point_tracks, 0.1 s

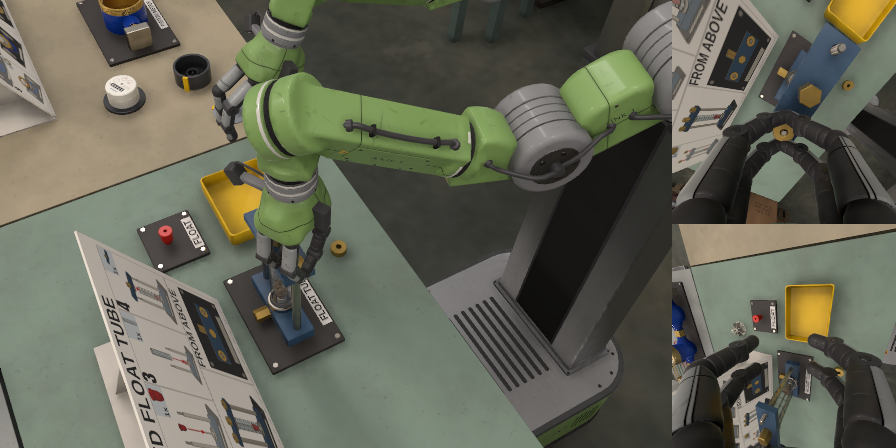R -129 -148 1072, -36 71 60, 80 -10 60, 54, tips 18 -35 147, 18 35 147, -18 35 147, -18 -35 147. L -53 47 925, -2 61 79, 53 -66 53, 0, tips 19 5 146, 18 -2 146, -18 -6 147, -18 1 145. Base. Camera 962, 2 -61 -79
0: (273.2, 54.5, 1.000)
1: (226.1, 123.9, 1.050)
2: (269.2, 122.9, 1.094)
3: (0.018, -0.035, 0.147)
4: (0.018, 0.035, 0.147)
5: (-0.018, 0.035, 0.147)
6: (-0.018, -0.035, 0.147)
10: (291.2, 199.9, 0.830)
11: (298.0, 254.4, 0.930)
12: (289.3, 265.2, 0.920)
13: (0.019, 0.005, 0.146)
14: (0.018, -0.002, 0.146)
15: (-0.018, -0.006, 0.147)
16: (-0.018, 0.001, 0.145)
base: (0.000, 0.000, 0.000)

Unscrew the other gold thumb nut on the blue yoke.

0: (273.1, 54.5, 1.000)
1: (225.8, 123.8, 1.050)
2: (269.3, 122.9, 1.095)
3: (0.018, -0.034, 0.146)
4: (0.018, 0.035, 0.146)
6: (-0.018, -0.034, 0.146)
10: (290.5, 199.6, 0.830)
11: (298.1, 254.4, 0.930)
12: (288.2, 264.6, 0.920)
13: (0.018, 0.005, 0.144)
14: (0.018, -0.001, 0.143)
15: (-0.018, -0.002, 0.143)
16: (-0.018, 0.002, 0.143)
